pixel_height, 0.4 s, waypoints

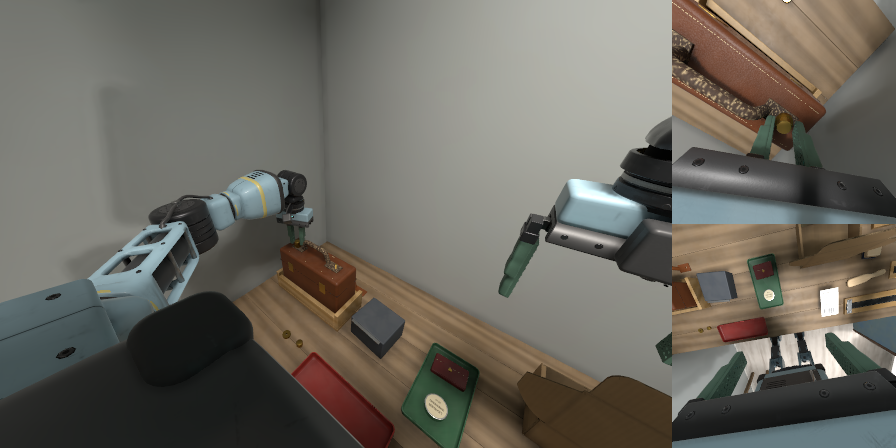R 243 189 146, 0 100 0, 78 0 -62, 110. L -134 448 640, 0 100 0, -96 0 29, 26. Base. Camera 658, 0 51 86, 100 0 0

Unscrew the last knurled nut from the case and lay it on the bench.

R580311469 L297239210500469500477 B500500500
